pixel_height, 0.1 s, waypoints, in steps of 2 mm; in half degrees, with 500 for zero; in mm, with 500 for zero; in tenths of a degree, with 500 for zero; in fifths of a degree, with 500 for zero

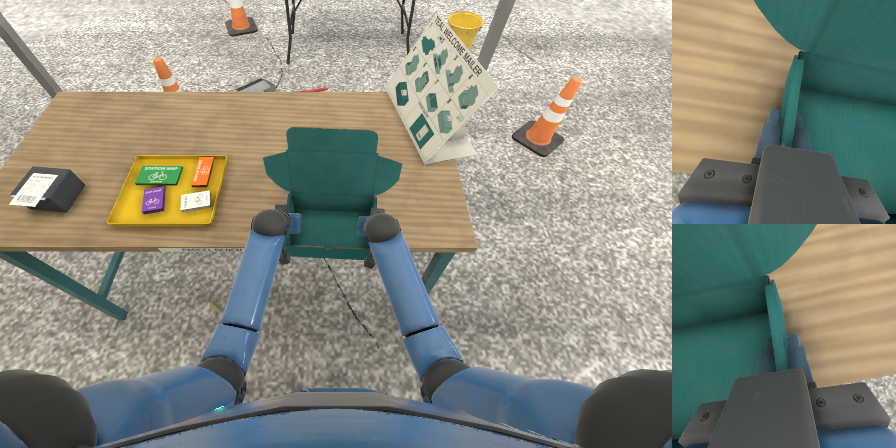R 106 778 500, 3 81 59, 100 0 -5, 14. L -134 777 512, 4 80 60, 100 -1 -5, 14. Base. Head 0 57. Camera 1608, 0 84 54, 100 0 0

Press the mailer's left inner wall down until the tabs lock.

R377222416502499499491 L284218416502500500490 B501500500 E502499
